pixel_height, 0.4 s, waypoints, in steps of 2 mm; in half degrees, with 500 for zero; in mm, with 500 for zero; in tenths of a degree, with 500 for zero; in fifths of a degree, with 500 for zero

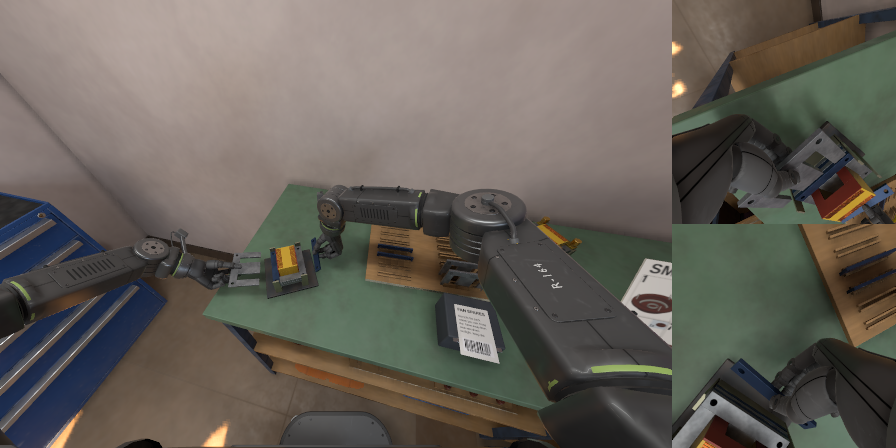R -53 537 401, -68 72 -14, 70 69 15, 1, tips 12 32 104, 20 45 106, 4 46 104, -8 35 47, -18 35 43. L -273 541 347, 98 8 17, 8 -100 2, 0, tips 14 -32 104, 20 -45 105, 7 -45 105, -9 -36 47, -18 -35 43. Base. Head 0 46. Camera 1462, 0 72 69, 100 0 0

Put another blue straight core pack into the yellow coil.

R315252463499501501499t502513495i499492497m500494497r500500500l500500500 L237268461500500500499t502483493i498509497m498509495r500500500l500500500 B500500500 E501500
